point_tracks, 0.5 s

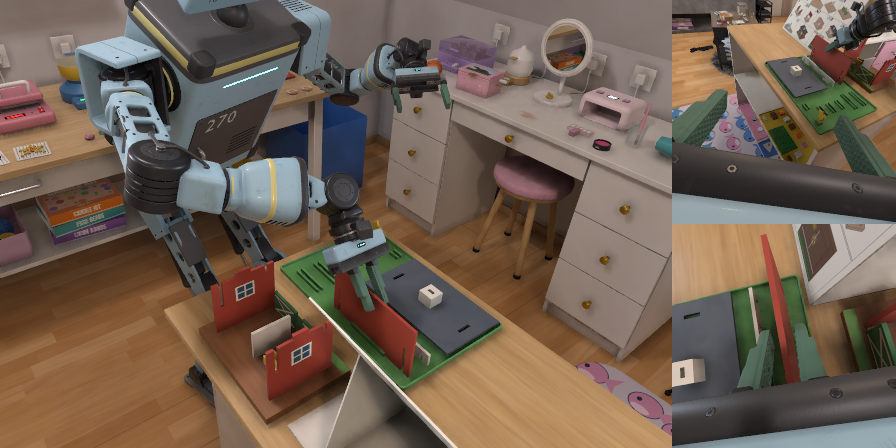R 71 141 999, 35 93 2, -80 32 -50, 23. L 218 -297 1366, 8 80 -59, -100 8 -3, 110. Base. Camera 1551, 4 -82 -57
0: (350.9, 238.6, 0.997)
1: (383.0, 295.5, 1.010)
2: (365.1, 304.5, 0.988)
10: (414.4, 73.5, 1.437)
11: (396.5, 106.0, 1.365)
12: (448.1, 102.1, 1.368)
base: (0.000, 0.000, 0.000)

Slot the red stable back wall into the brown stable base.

0: (350.6, 242.0, 1.001)
1: (382.6, 298.5, 1.014)
2: (364.8, 307.6, 0.993)
10: (414.3, 73.5, 1.437)
11: (396.5, 106.1, 1.364)
12: (448.1, 102.1, 1.368)
